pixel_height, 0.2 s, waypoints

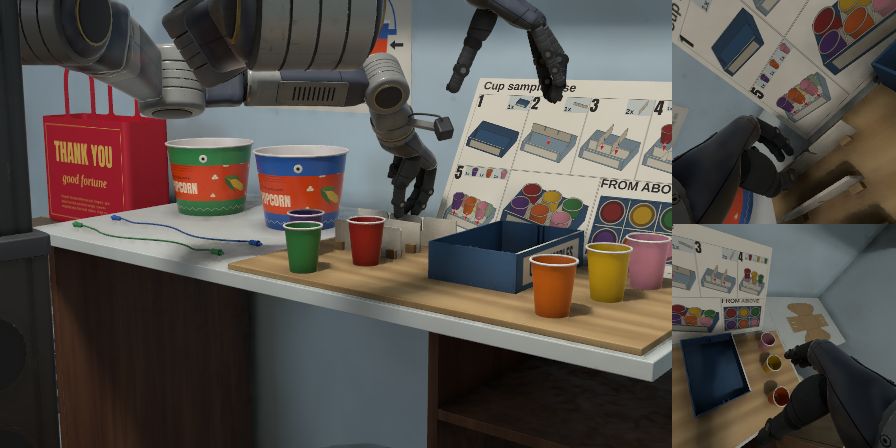R 203 49 1132, -8 99 8, 100 8 1, 96, tips 15 -12 123, 21 106 124, 4 106 125, -13 107 122, -28 104 102. L 110 255 1454, -20 97 17, -64 0 -77, 16, tips 15 -31 124, 24 -63 125, 6 -62 126, -10 -40 66, -21 -39 60. Base. Camera 319, 0 19 98, 100 1 0

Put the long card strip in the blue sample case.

L405217049500500500492t500496500i500505500m501505500r500500500l500500500 B500500500
